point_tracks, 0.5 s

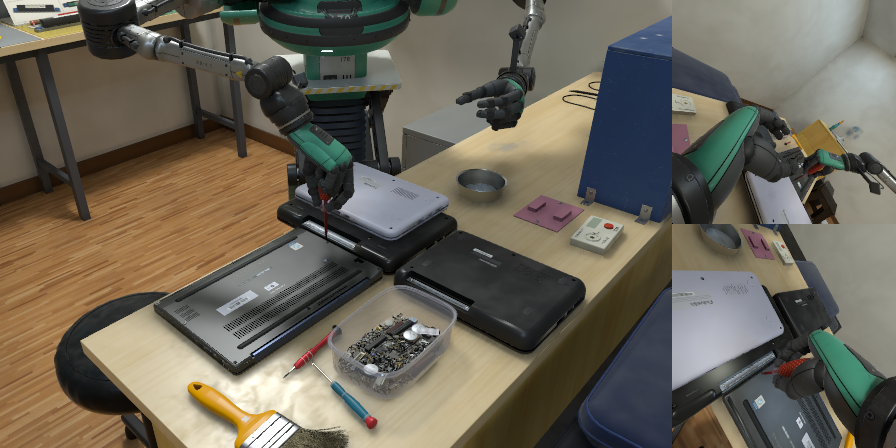R -17 -39 1009, -9 88 47, 96 20 -19, 9, tips 16 33 124, 24 58 125, 6 56 124, -10 43 56, -22 42 51. L 247 -215 1084, -89 27 -38, -46 -42 78, 42, tips 15 -18 124, 23 -75 126, 6 -75 125, -10 -40 66, -21 -39 60. Base. Camera 584, -2 -86 -51
0: (331.7, 131.8, 0.952)
1: (316.6, 198.2, 1.012)
2: (333.4, 201.7, 1.006)
3: (0.016, 0.033, 0.124)
4: (0.024, 0.058, 0.125)
5: (0.006, 0.056, 0.124)
6: (-0.010, 0.043, 0.056)
7: (-0.022, 0.042, 0.051)
10: (524.1, 90.5, 1.130)
11: (462.0, 98.7, 1.109)
12: (484.0, 107.8, 1.060)
13: (0.015, -0.018, 0.124)
14: (0.023, -0.075, 0.126)
15: (0.006, -0.075, 0.125)
16: (-0.010, -0.040, 0.066)
17: (-0.021, -0.039, 0.060)
base: (0.000, 0.000, 0.000)

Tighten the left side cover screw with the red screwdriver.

0: (324.9, 129.2, 0.959)
1: (320.9, 201.1, 1.001)
2: (329.9, 197.9, 1.014)
3: (0.018, 0.049, 0.119)
4: (0.022, 0.049, 0.122)
5: (0.006, 0.052, 0.123)
6: (-0.010, 0.044, 0.056)
7: (-0.021, 0.042, 0.050)
10: (524.1, 90.6, 1.130)
11: (462.0, 98.8, 1.109)
12: (484.1, 107.9, 1.060)
13: (0.015, -0.018, 0.125)
16: (-0.010, -0.041, 0.066)
